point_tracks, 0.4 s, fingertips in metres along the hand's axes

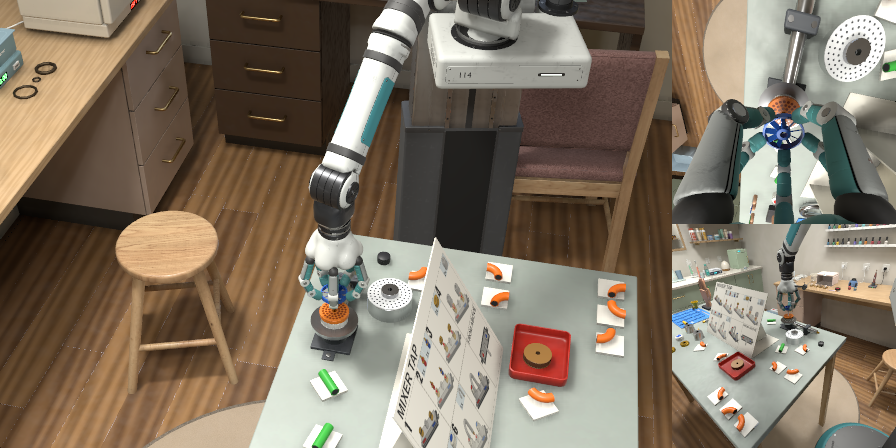R -3 126 1844, 0 76 64, 56 53 -63, 46, tips 0 -31 147, 27 -9 146, 18 25 147, -19 26 147, -29 -9 147. Base. Camera 1419, 0 -76 -65
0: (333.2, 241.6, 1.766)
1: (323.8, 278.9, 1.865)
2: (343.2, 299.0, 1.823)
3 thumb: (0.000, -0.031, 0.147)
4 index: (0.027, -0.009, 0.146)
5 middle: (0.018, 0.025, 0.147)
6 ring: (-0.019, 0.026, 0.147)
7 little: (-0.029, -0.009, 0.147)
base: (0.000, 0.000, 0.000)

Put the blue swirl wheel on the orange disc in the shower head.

0: (333.5, 246.5, 1.775)
1: (326.2, 285.7, 1.868)
2: (341.1, 301.2, 1.836)
3 thumb: (0.000, -0.024, 0.144)
4 index: (0.022, -0.007, 0.144)
5 middle: (0.011, 0.018, 0.144)
6 ring: (-0.014, 0.017, 0.144)
7 little: (-0.020, -0.006, 0.143)
